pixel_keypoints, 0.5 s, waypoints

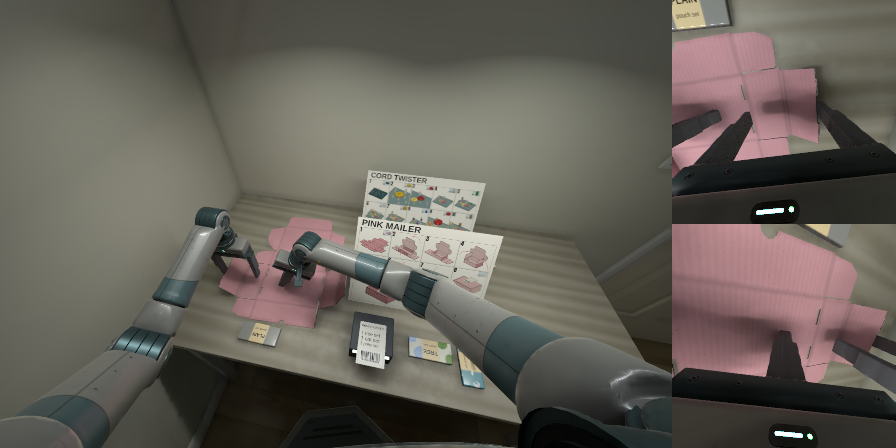R -193 211 886, -44 56 70, -89 -40 -24, 0. L -338 167 869, 1 68 73, -99 -10 10, 111. Base. Camera 807, 0 -68 -73

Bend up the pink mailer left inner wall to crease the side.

R457569518449591516444588517 L405533474400562477432568474 B500500500
